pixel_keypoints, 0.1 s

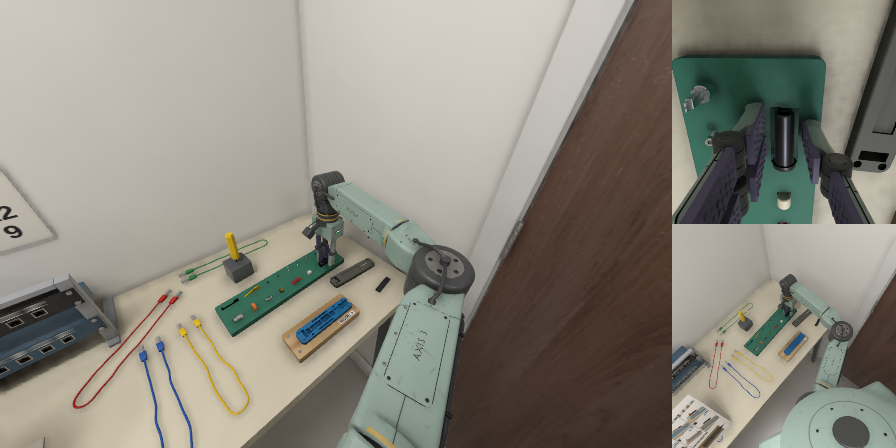R -28 105 783, -3 84 54, 69 41 -60, 27. Base. Camera 565, 0 -82 -57

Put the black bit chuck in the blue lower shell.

R491501500488546490492550510
